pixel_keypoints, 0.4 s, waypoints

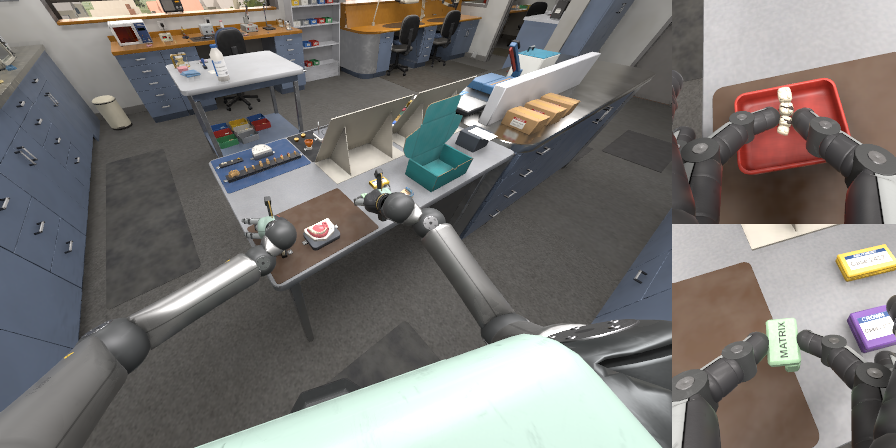R 107 -92 778, -21 -22 95, 96 -22 16, 18, tips 0 -20 145, 23 78 145, 0 16 146, -23 78 145. L -229 0 771, -40 -12 91, 91 -16 38, 8, tips 0 15 144, 23 -77 146, 0 -11 145, -23 -77 146. Base. Camera 1498, 0 -66 -75

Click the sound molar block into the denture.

R543466500526460501533458498t500510497i500500500m500484494r500500500 L437500404441490425425495414t500511500i500480488m500487501r500480488 B500500500
